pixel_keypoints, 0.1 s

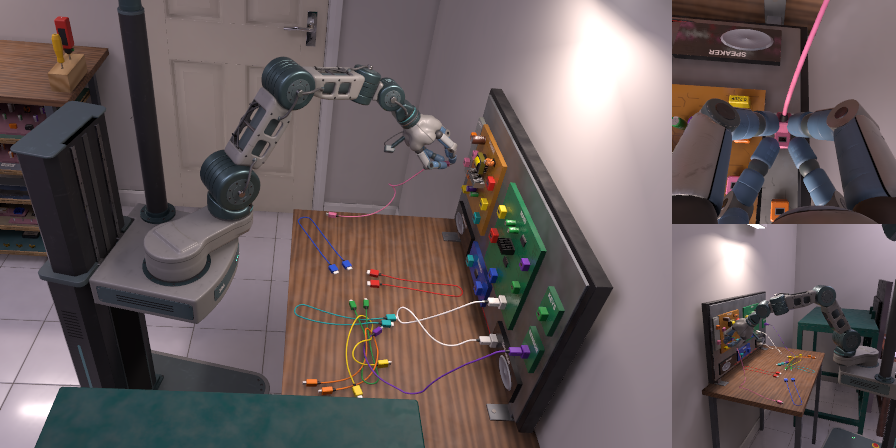R 302 -180 1559, 65 56 51, 46 -83 32, 19, tips 0 -19 155, 17 0 154, 0 20 158, -20 0 158. Base. Camera 1068, 9 -78 -62

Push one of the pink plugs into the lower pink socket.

R586357500609405501612395498t500527484i459500465m500500500r500500500 B500500500
